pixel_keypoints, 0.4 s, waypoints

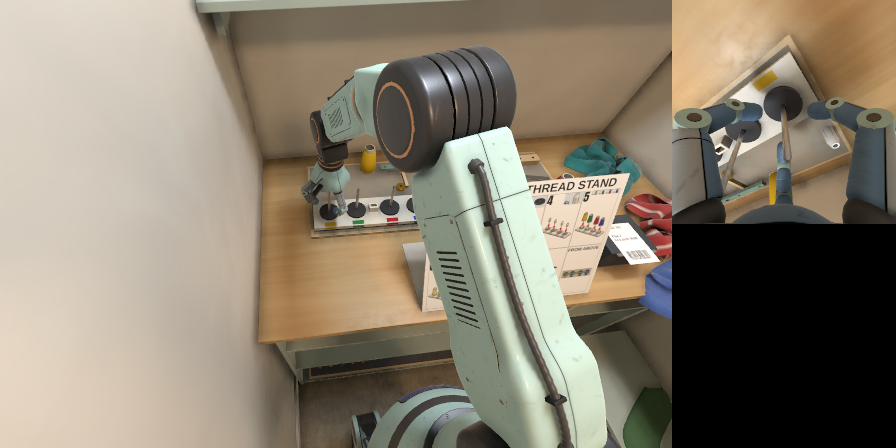R -17 -59 821, -4 55 84, -51 -73 46, 55, tips 0 -34 136, 32 18 137, -31 18 137. Base. Camera 707, 0 -58 -81

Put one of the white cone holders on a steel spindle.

R493387420501457426484424434t500499500i500500500m500500500
